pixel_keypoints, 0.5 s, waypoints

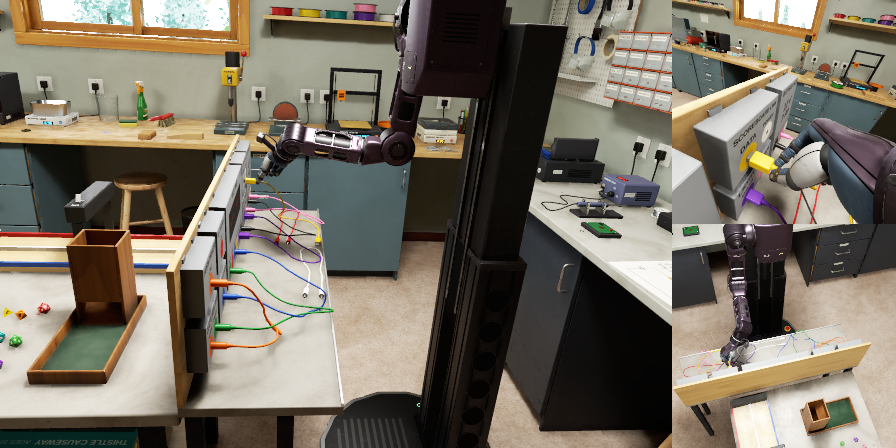R -220 -129 1405, -55 78 31, -8 -41 91, 0, tips 13 30 105, 14 45 106, 6 36 62, -8 34 55, -18 32 50. Base. Camera 611, 6 -93 -38

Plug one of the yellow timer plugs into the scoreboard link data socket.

R444380500t502516494i503482493m500500495r500500497l501500498
